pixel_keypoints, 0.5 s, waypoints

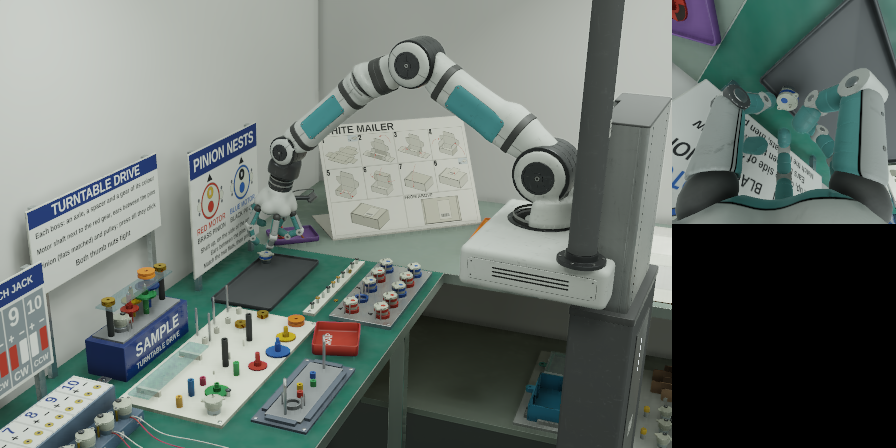R -171 38 2238, -23 86 46, -43 33 -84, 41, tips 0 -29 147, 26 -8 109, 17 23 147, -17 23 146, -26 -8 109. Camera 885, 0 -94 -35

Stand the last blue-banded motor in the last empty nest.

R440481507436535508423549505t500499500i500500500m501500500r500500500l500500500
